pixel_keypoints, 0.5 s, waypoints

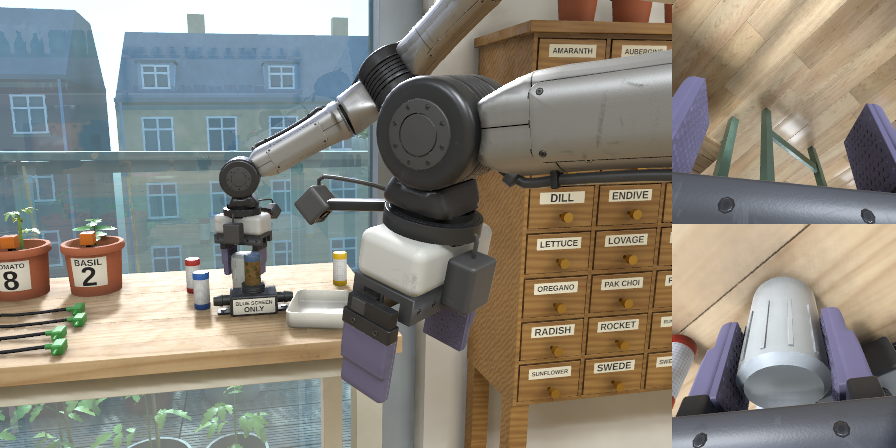R -174 83 1052, 1 98 19, 95 5 -30, 48. L 57 98 431, -10 93 35, 69 -19 70, 94. Base. Camera 331, -1 -98 -19

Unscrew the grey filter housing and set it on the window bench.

R406472500390562502428566498 L597470500 B500500500
